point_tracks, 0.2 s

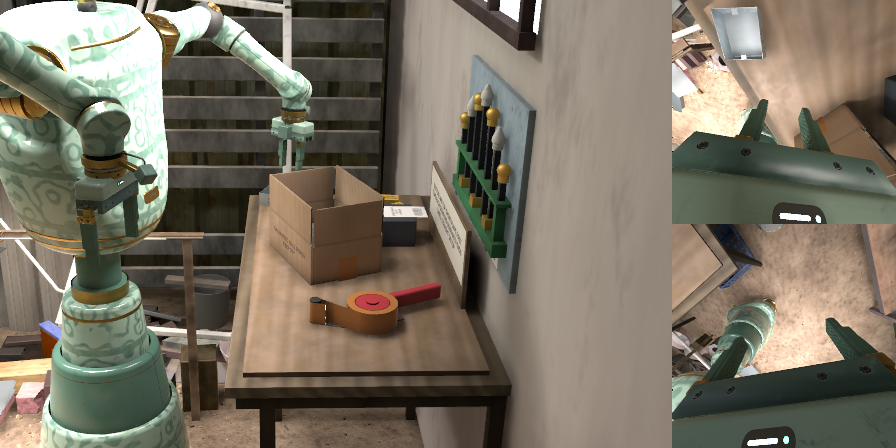R -361 31 1359, -1 93 38, -28 36 -89, 110. L -124 -165 2296, -7 94 34, 83 25 -51, 44. Base. Camera 1693, 2 -92 -38
0: (104.9, 172.0, 1.313)
1: (132.3, 227.7, 1.416)
2: (90.4, 258.3, 1.301)
10: (292.1, 119.7, 2.255)
11: (299.2, 165.1, 2.280)
12: (280.5, 160.2, 2.313)
base: (0.000, 0.000, 0.000)

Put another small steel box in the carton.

0: (105.1, 172.0, 1.313)
1: (132.3, 227.7, 1.416)
2: (90.5, 258.3, 1.301)
10: (288.8, 125.6, 2.307)
11: (297.7, 169.4, 2.336)
12: (278.0, 165.6, 2.363)
